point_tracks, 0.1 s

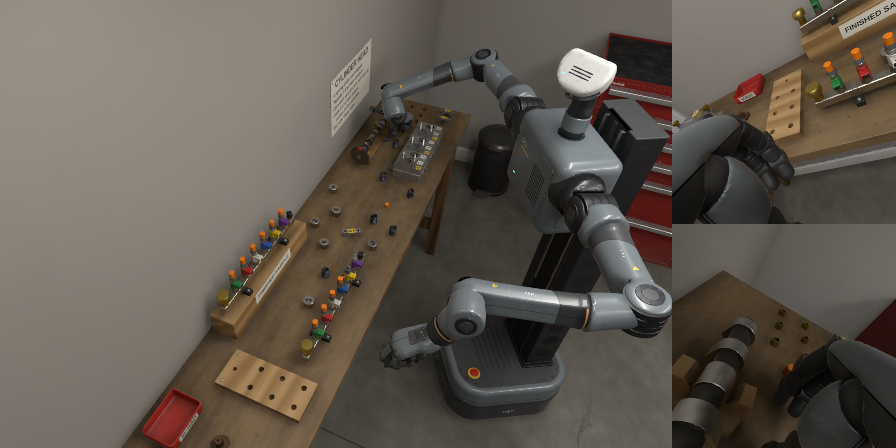R 249 -370 2024, -2 60 80, 57 -65 50, 34, tips 17 22 123, 26 72 124, 6 72 124, -13 40 66. L 157 309 1153, 1 71 71, 100 -3 2, 41, tips 17 -18 124, 26 -75 124, 6 -76 125, -13 -40 67. Base. Camera 1194, 0 -71 -71
0: (400.7, 107.8, 1.928)
1: (393.5, 134.9, 2.011)
2: (400.3, 127.4, 2.038)
3: (0.017, 0.022, 0.123)
4: (0.026, 0.072, 0.124)
5: (0.006, 0.072, 0.124)
6: (-0.013, 0.040, 0.066)
10: (408.7, 328.3, 1.068)
11: (417.0, 357.2, 1.154)
12: (390.4, 358.0, 1.153)
13: (0.017, -0.018, 0.124)
14: (0.026, -0.075, 0.124)
15: (0.006, -0.076, 0.125)
16: (-0.013, -0.040, 0.067)
base: (0.000, 0.000, 0.000)

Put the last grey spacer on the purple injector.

0: (400.0, 106.5, 1.924)
1: (391.8, 134.5, 2.003)
2: (399.8, 125.5, 2.037)
3: (0.017, 0.016, 0.123)
4: (0.026, 0.078, 0.124)
5: (0.006, 0.078, 0.124)
10: (408.8, 328.4, 1.068)
11: (417.0, 357.3, 1.153)
12: (390.4, 358.1, 1.152)
15: (0.006, -0.076, 0.124)
16: (-0.013, -0.040, 0.066)
